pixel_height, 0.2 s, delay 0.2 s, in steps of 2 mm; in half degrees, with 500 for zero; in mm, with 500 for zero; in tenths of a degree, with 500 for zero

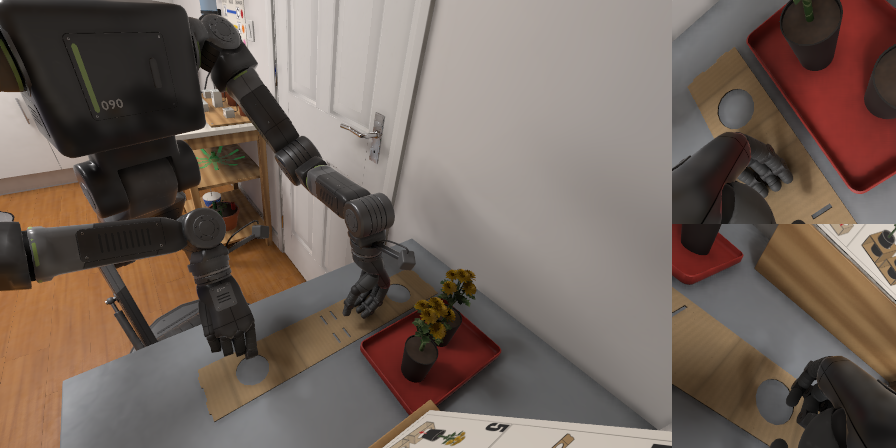R -139 524 342, 0 100 0, 55 0 -83, 20, tips 16 22 106, 17 71 108, 6 43 74, -10 40 66, -22 39 60. L 76 525 428, -43 84 -34, -71 -55 -45, 37, tips 15 -21 124, 21 -73 125, 4 -73 126, -12 -73 122, -28 -75 109. Base. Camera 1339, 4 58 81, 100 -6 0

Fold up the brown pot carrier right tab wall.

R244353389500500500501t500500500i500500500m500500500r500500500l500500500 L357311404500500500501t500500500i500500500m500500500r500500500l500500500 B500500500
